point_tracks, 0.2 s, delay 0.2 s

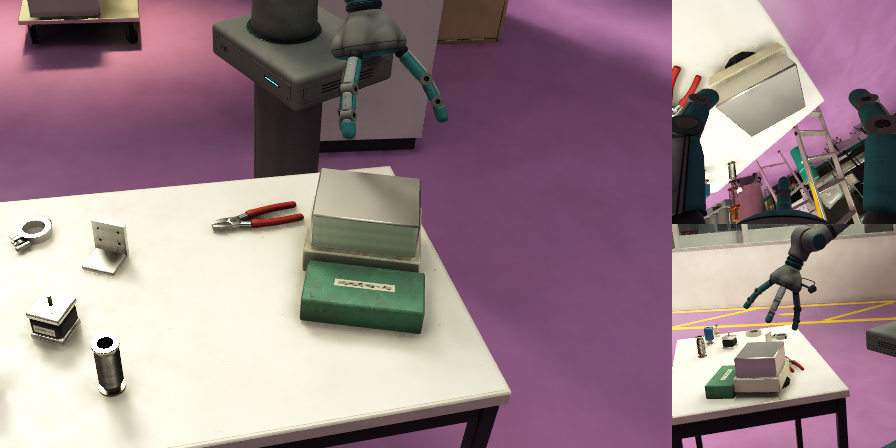R 70 -171 1309, 13 98 17, 51 8 -86, 184, tips 0 -106 179, 91 53 179, -91 53 179. Camera 935, 7 -78 -62
0: (368.1, 47.3, 1.288)
1: (345.2, 122.1, 1.396)
2: (413.8, 118.4, 1.221)
3: (0.000, -0.106, 0.179)
4: (0.091, 0.053, 0.179)
5: (-0.091, 0.053, 0.179)

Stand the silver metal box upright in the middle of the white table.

0: (332.2, 74.3, 1.287)
1: (302.8, 149.5, 1.382)
2: (394.7, 141.8, 1.245)
